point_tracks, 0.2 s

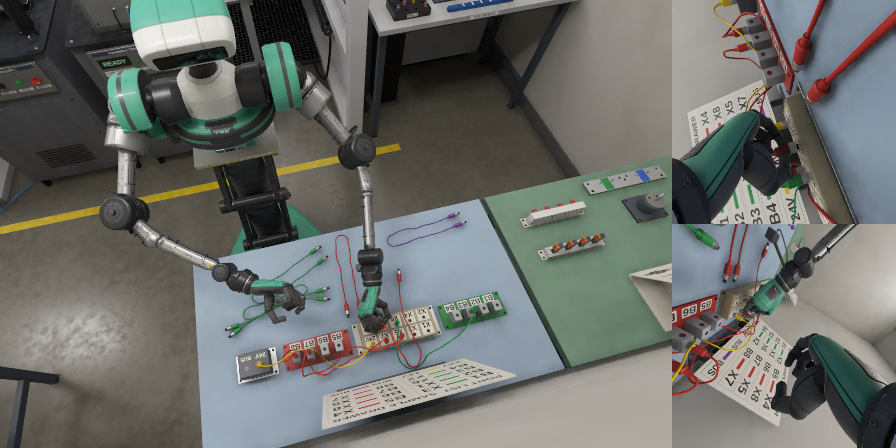R -115 251 951, 48 84 -27, 88 -44 20, 14, tips 17 27 107, 17 67 108, 7 43 75, -10 40 66, -22 39 59. L 146 318 1094, 62 78 8, 73 -62 30, 2, tips 16 -34 106, 18 -58 108, 6 -45 63, -10 -43 56, -22 -42 50. Base. Camera 2021, -3 -47 -88
0: (272.0, 278.2, 0.984)
1: (285.7, 321.1, 0.948)
2: (297.2, 314.9, 0.954)
3: (0.017, 0.027, 0.107)
4: (0.017, 0.067, 0.108)
5: (0.007, 0.043, 0.075)
6: (-0.010, 0.040, 0.066)
7: (-0.022, 0.039, 0.059)
10: (358.7, 297.4, 1.085)
11: (385.5, 324.8, 1.098)
12: (380.6, 329.9, 1.091)
13: (0.016, -0.034, 0.106)
14: (0.018, -0.058, 0.108)
15: (0.006, -0.045, 0.063)
16: (-0.010, -0.043, 0.056)
17: (-0.022, -0.042, 0.050)
base: (0.000, 0.000, 0.000)

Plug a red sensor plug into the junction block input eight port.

0: (272.5, 278.9, 0.984)
1: (286.2, 321.9, 0.948)
2: (297.8, 315.6, 0.955)
3: (0.017, 0.026, 0.107)
5: (0.007, 0.043, 0.074)
7: (-0.021, 0.039, 0.059)
10: (358.6, 298.7, 1.099)
11: (384.9, 325.7, 1.113)
12: (380.4, 330.4, 1.107)
13: (0.022, -0.055, 0.094)
14: (0.023, -0.037, 0.093)
15: (0.006, -0.044, 0.063)
16: (-0.010, -0.044, 0.055)
17: (-0.021, -0.041, 0.051)
